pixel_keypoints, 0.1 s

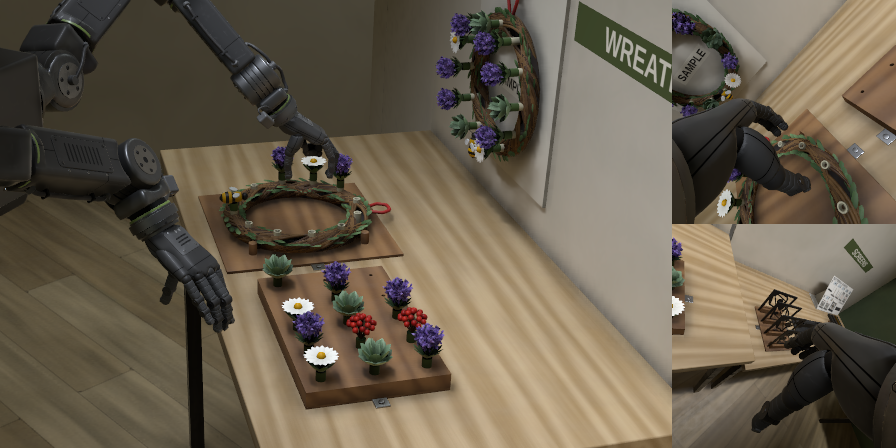R -184 110 1471, -3 90 44, 87 24 -43, 81, tips 13 -10 103, 18 89 104, 3 90 105, -11 90 102, -24 88 86. L -49 -95 2051, -3 89 45, -98 5 -18, 62, tips 13 -2 105, 19 -77 105, 6 -77 106, -8 -33 56, -18 -33 50. Base. Camera 957, 3 -90 -44

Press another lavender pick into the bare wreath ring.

R358502500 L482355469459447473502450465t500500500i500499500m500500500r500500500l500500500 B500500500
